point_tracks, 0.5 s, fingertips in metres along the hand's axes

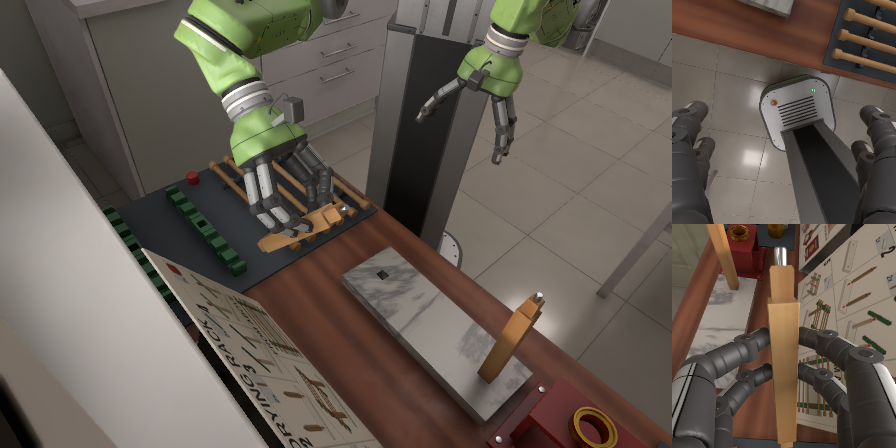R -37 -5 577, 44 89 12, -69 42 -59, 17, tips 19 -17 146, 18 16 146, -18 16 146, -18 -17 146. L 221 -159 778, -19 69 69, -79 -53 31, 126, tips 18 74 147, 18 -74 147, -18 -74 147, -18 74 147. Base. Camera 652, 5 -69 -72
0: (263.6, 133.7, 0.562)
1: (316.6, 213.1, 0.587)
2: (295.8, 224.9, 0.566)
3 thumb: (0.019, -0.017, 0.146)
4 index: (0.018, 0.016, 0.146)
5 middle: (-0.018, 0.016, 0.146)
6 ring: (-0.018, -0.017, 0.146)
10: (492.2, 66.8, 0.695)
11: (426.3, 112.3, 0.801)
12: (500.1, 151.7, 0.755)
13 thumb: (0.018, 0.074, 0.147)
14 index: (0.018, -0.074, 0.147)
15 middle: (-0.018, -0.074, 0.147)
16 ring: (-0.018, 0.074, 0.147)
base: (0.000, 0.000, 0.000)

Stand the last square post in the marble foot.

0: (329.3, 147.7, 0.581)
1: (391.4, 216.6, 0.562)
2: (379.2, 223.8, 0.550)
3 thumb: (0.019, 0.009, 0.132)
4 index: (0.018, -0.019, 0.126)
5 middle: (-0.018, -0.020, 0.125)
6 ring: (-0.018, 0.019, 0.125)
10: (492.3, 66.7, 0.695)
11: (426.4, 112.3, 0.801)
12: (500.1, 151.7, 0.755)
